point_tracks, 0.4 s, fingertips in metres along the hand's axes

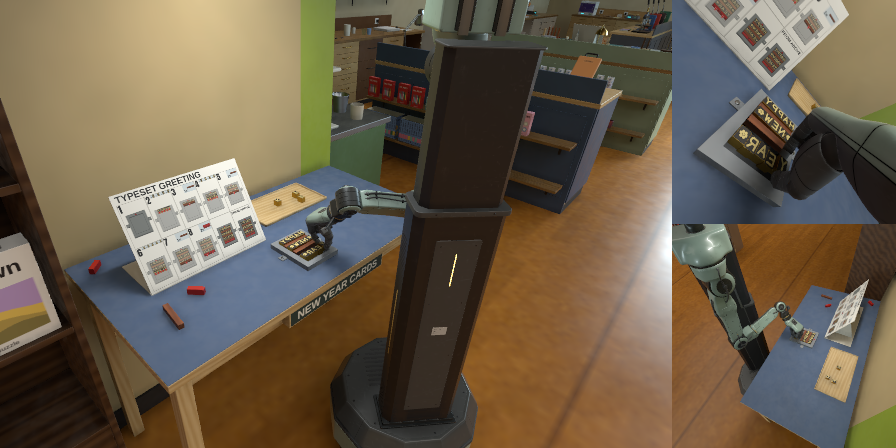R -48 64 1442, 8 75 66, -71 -42 56, 10, tips 19 35 148, 21 75 150, 9 54 76, -14 52 68. Base. Camera 835, 4 -86 -51
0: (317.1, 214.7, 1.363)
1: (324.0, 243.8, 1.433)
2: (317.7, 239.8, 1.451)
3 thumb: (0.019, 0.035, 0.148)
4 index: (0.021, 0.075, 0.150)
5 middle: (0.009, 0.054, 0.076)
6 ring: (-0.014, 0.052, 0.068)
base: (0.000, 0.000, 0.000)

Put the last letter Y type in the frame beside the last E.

0: (317.3, 214.7, 1.363)
1: (324.5, 244.0, 1.432)
2: (317.6, 239.5, 1.451)
3 thumb: (0.019, 0.031, 0.148)
4 index: (0.021, 0.077, 0.149)
6 ring: (-0.014, 0.050, 0.068)
